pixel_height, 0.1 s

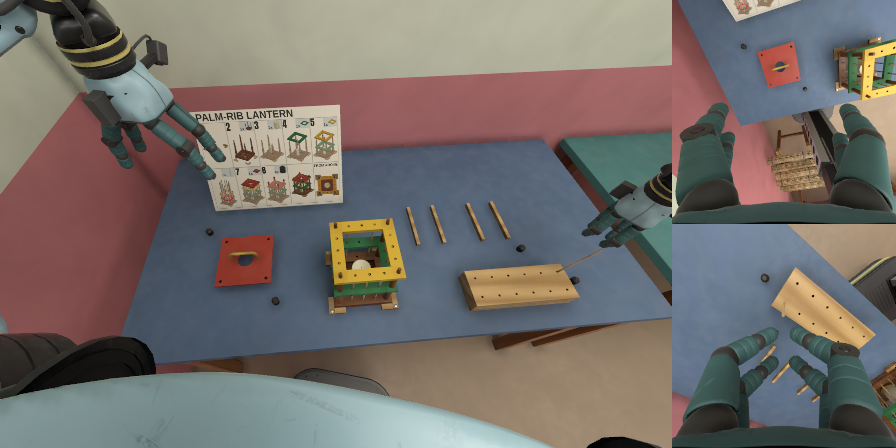R 578 504 305, 0 100 0, -77 0 -64, 11, tips 19 -14 131, 19 14 131, -19 14 131, -19 -14 131. L -249 284 306, 0 100 0, 98 0 -17, 112, tips 19 66 131, 19 -66 131, -19 -66 131, -19 66 131. Base. Camera 719, 0 84 55, 100 0 0

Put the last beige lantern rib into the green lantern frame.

R598238202500500500499t500501500i500499500m500500500r500500500 L170157435500500500500 B500500500
